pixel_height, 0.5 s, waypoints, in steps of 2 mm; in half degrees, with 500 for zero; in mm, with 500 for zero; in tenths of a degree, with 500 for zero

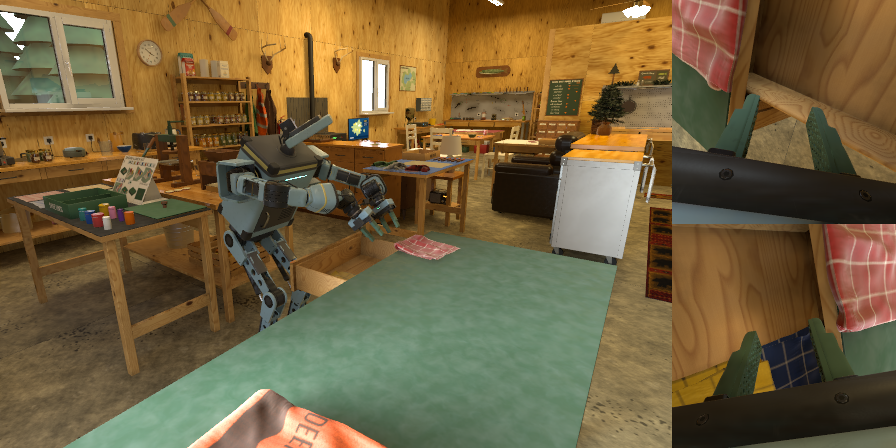R 164 539 1604, 65 75 -13, 63 -63 -47, 45. L 249 539 1713, 43 78 -46, -62 62 47, 45. Base. Camera 1374, 0 29 96, 100 2 0

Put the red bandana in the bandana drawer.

R379240411493497482500 L395231412492498483500 B500500500
